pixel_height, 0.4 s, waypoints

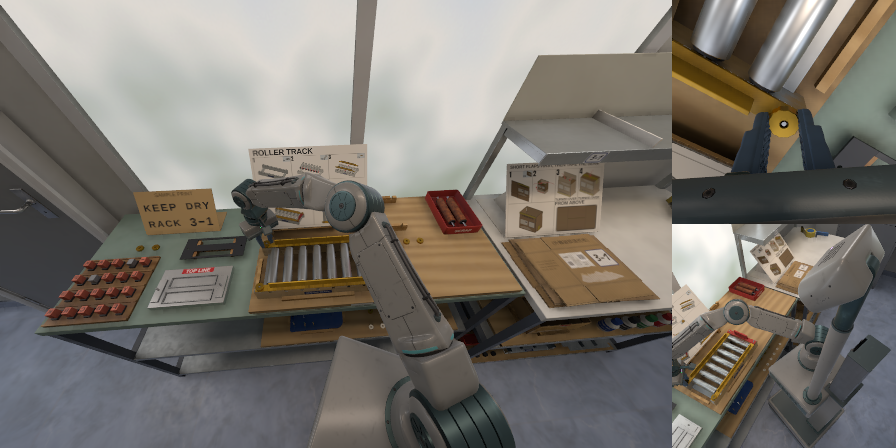R -252 644 492, 0 100 -1, -75 -1 -66, 23. Base. Head 18 48. Camera 735, 0 74 67, 100 0 0

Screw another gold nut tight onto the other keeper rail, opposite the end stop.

R265241090500592499477 B500500500
